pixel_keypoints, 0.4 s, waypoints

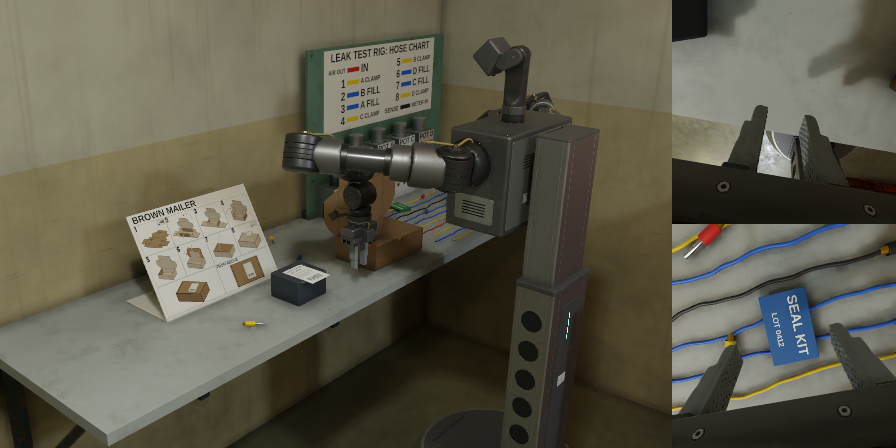R 503 -159 2911, -26 79 56, 69 -25 68, 80. L 67 113 2145, 0 94 34, 67 -25 70, 30. Base. Camera 1721, 1 -94 -34

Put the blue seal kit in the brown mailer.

R632422512614464511628455511 L522499500 B500500500
